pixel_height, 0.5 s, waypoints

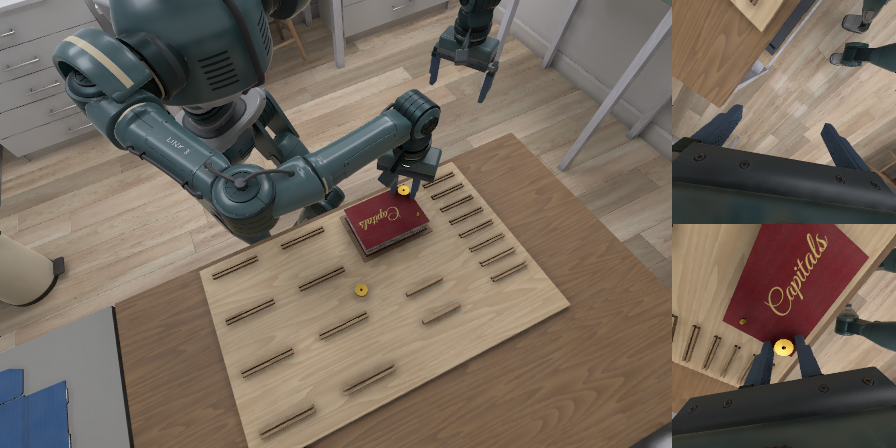R 94 635 443, -1 100 0, -94 -1 35, 31. L 234 580 683, 0 100 -1, -81 1 59, 110. Base. Camera 700, -7 86 50, 100 8 0

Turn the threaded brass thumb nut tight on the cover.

R403189065501366501500 L456086120500500500500 B500500500
